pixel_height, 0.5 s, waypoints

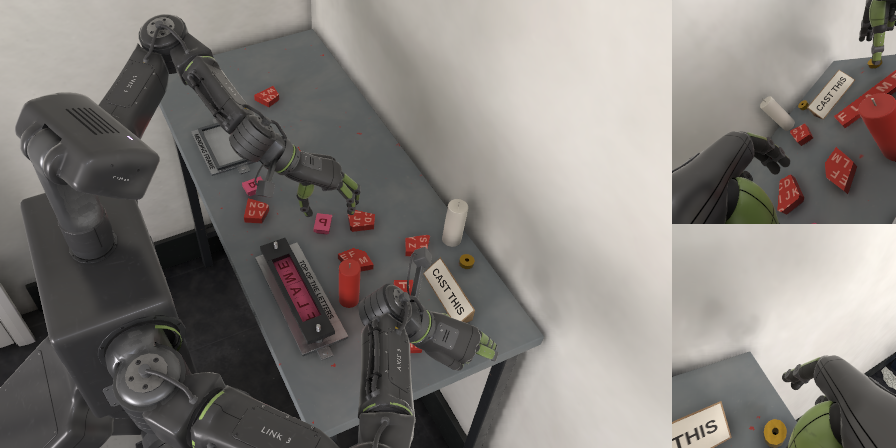R 219 1059 635, 22 88 42, 90 -1 -44, 96, tips 15 -12 123, 23 103 125, 6 101 125, -10 40 66, -22 39 60. L -12 1008 894, 15 99 2, -99 15 -4, 66, tips 15 -6 125, 24 -88 126, 7 -87 125, -10 -41 66, -21 -40 59. Base. Camera 1116, 0 76 65, 100 0 0

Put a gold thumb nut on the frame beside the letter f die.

R460329059497498501492t500513501i501493500m500497500r500500500l500500500 L328207107500500500499t500501500i500500500m500500500r500500499l500500500 B500500500
